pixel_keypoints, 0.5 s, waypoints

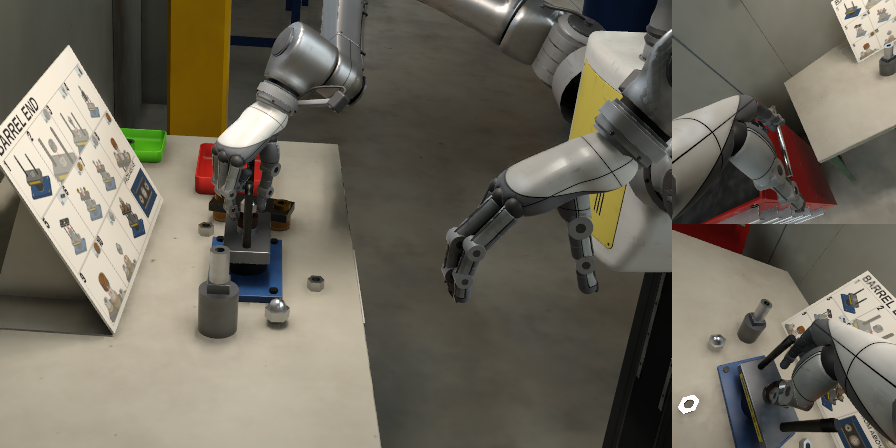R -129 -25 1455, -7 89 45, -71 27 -65, 21, tips 14 24 135, 17 74 135, 7 47 80, -11 44 71. L 168 47 910, -8 89 45, 99 1 15, 104, tips 9 10 133, 25 -112 135, 7 -113 135, -11 -113 131. Base. Camera 750, 8 -89 -44

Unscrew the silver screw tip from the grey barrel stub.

R428352511434461510416471512t501504498i499500500m500500500r500500499 L705391502 B500500500
